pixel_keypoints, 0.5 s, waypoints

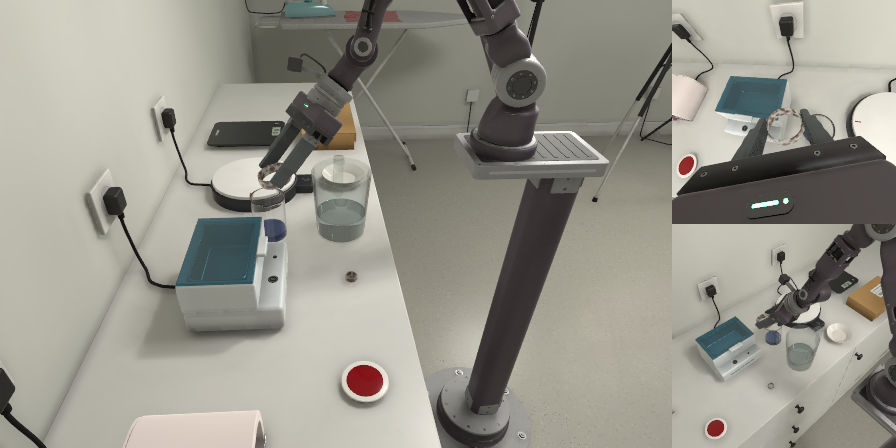R -113 -94 806, -61 77 19, -42 -52 75, 56. Camera 570, 0 -82 -58

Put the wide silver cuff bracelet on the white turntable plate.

R460322648425396653418376638
